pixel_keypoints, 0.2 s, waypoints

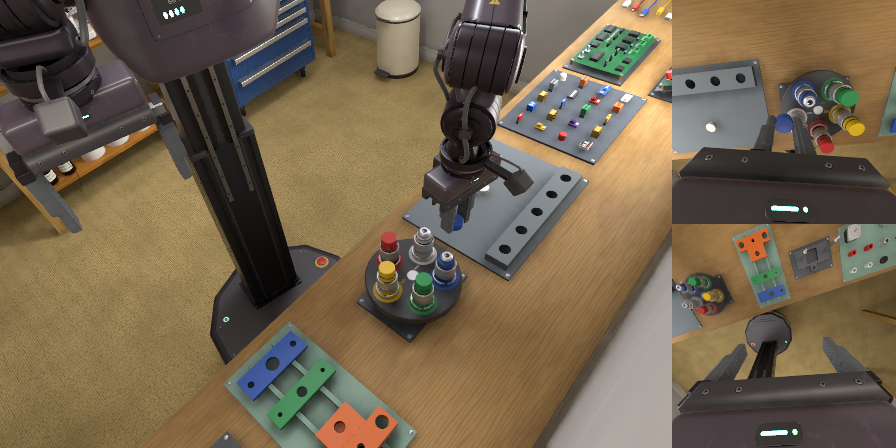R -216 -34 482, 10 64 76, -83 48 -29, 110. L 192 -8 747, 10 64 76, -81 50 -31, 25. Base. Camera 1581, -10 -64 -76

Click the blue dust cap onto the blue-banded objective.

R230302500 L621430475608517482617507472 B500500500
